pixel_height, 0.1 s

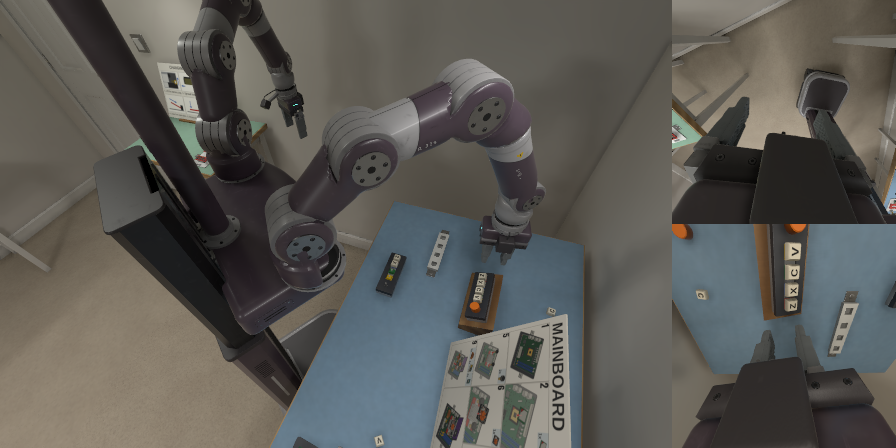R 301 689 460, 0 100 1, -96 0 27, 32. L -225 598 1008, 0 100 0, 55 0 -84, 94. Base. Camera 805, -10 74 66, 99 13 0

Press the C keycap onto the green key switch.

R517266115500510500500 L295127207500500500500 B500500500
